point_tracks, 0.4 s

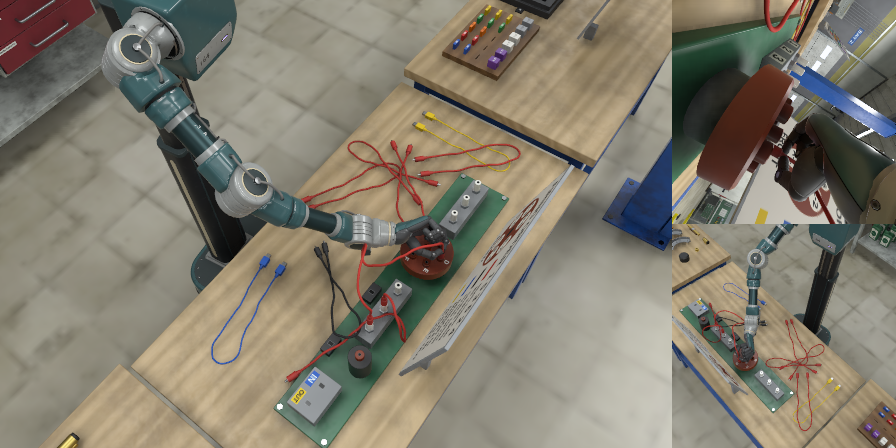R 270 67 1430, 79 57 -20, 60 -69 40, 0, tips 17 36 106, 19 53 108, 7 45 63, -10 43 56, -22 42 51. Base. Camera 2181, -5 -53 -85
0: (405.2, 222.1, 1.454)
1: (443.0, 253.0, 1.426)
2: (447.3, 247.3, 1.434)
3: (0.017, 0.036, 0.106)
4: (0.019, 0.053, 0.108)
5: (0.007, 0.045, 0.063)
6: (-0.010, 0.043, 0.056)
7: (-0.022, 0.042, 0.051)
base: (0.000, 0.000, 0.000)

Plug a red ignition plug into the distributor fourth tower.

0: (405.6, 221.4, 1.451)
1: (443.4, 252.6, 1.422)
2: (447.7, 246.8, 1.431)
3: (0.020, 0.054, 0.095)
4: (0.023, 0.036, 0.096)
5: (0.007, 0.044, 0.063)
7: (-0.021, 0.042, 0.051)
